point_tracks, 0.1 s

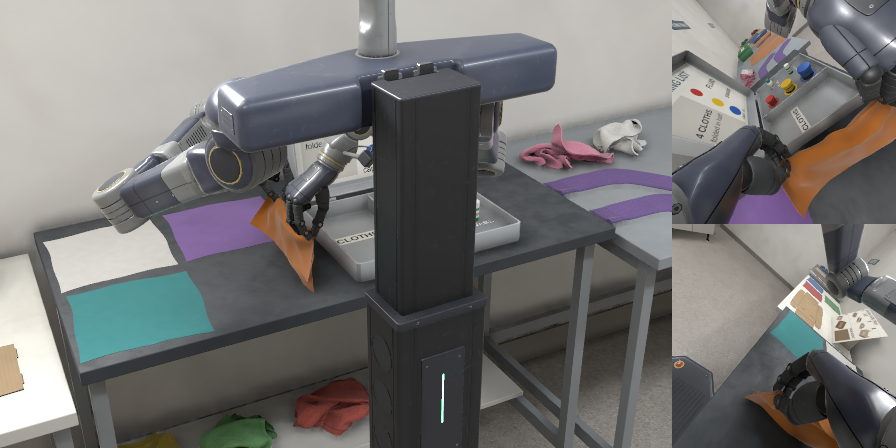R -51 15 1745, 3 89 45, -90 22 -37, 0, tips 16 40 123, 24 55 125, 6 53 125, -10 44 56, -22 42 51. L -135 -55 1894, 3 89 45, -90 22 -37, 0, tips 17 -53 119, 24 -67 125, 6 -65 124, -10 -43 56, -22 -41 51. Base. Camera 924, -3 -89 -45
0: (306.3, 175.0, 1.691)
1: (313.8, 229.3, 1.749)
2: (304.6, 231.5, 1.741)
3: (0.016, 0.040, 0.123)
4: (0.024, 0.055, 0.125)
5: (0.006, 0.053, 0.125)
6: (-0.010, 0.044, 0.056)
7: (-0.022, 0.042, 0.051)
10: (268.8, 145.6, 1.840)
11: (268.1, 198.4, 1.890)
12: (276.7, 196.5, 1.898)
13: (0.017, -0.053, 0.119)
14: (0.024, -0.067, 0.125)
15: (0.006, -0.065, 0.124)
16: (-0.010, -0.043, 0.056)
17: (-0.022, -0.041, 0.051)
base: (0.000, 0.000, 0.000)

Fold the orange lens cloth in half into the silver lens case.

0: (313.4, 174.3, 1.703)
1: (320.2, 228.4, 1.761)
2: (311.1, 230.5, 1.753)
3: (0.017, 0.057, 0.116)
4: (0.022, 0.046, 0.122)
5: (0.005, 0.045, 0.121)
6: (-0.010, 0.044, 0.055)
7: (-0.021, 0.041, 0.051)
10: (274.5, 145.6, 1.851)
11: (274.0, 198.1, 1.901)
12: (282.6, 196.2, 1.909)
13: (0.017, -0.058, 0.117)
14: (0.023, -0.059, 0.123)
15: (0.006, -0.061, 0.122)
17: (-0.021, -0.041, 0.051)
